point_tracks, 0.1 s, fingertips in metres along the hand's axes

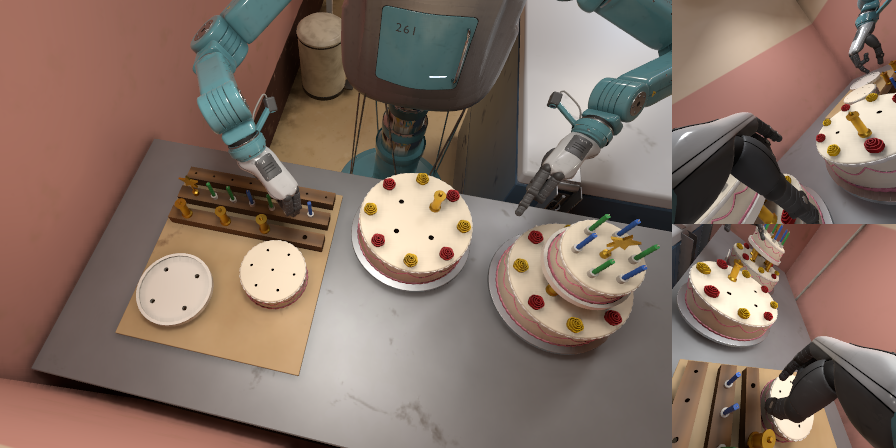R -101 -40 798, 1 46 89, 65 67 -35, 18, tips 15 23 124, 15 70 126, 7 43 74. L 357 -48 751, -35 68 64, 52 -43 74, 71, tips 15 12 123, 15 -104 124, 6 -44 75. Base. Camera 842, 0 -45 -89
0: (276.0, 167.9, 0.691)
1: (278.5, 196.6, 0.804)
2: (290.3, 209.2, 0.791)
3 thumb: (0.015, 0.023, 0.124)
4 index: (0.015, 0.070, 0.126)
5 middle: (0.007, 0.043, 0.074)
10: (572.5, 145.5, 0.674)
11: (529.7, 188.4, 0.785)
12: (521.4, 206.9, 0.717)
13 thumb: (0.015, 0.012, 0.123)
14 index: (0.015, -0.104, 0.124)
15 middle: (0.006, -0.044, 0.075)
base: (0.000, 0.000, 0.000)

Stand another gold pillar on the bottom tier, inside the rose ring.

0: (252.7, 172.9, 0.701)
1: (258.1, 200.5, 0.814)
2: (269.3, 213.1, 0.801)
3 thumb: (0.016, 0.023, 0.124)
10: (572.4, 145.4, 0.674)
11: (529.7, 188.2, 0.785)
12: (521.3, 206.7, 0.717)
14 index: (0.015, -0.106, 0.124)
15 middle: (0.007, -0.044, 0.075)
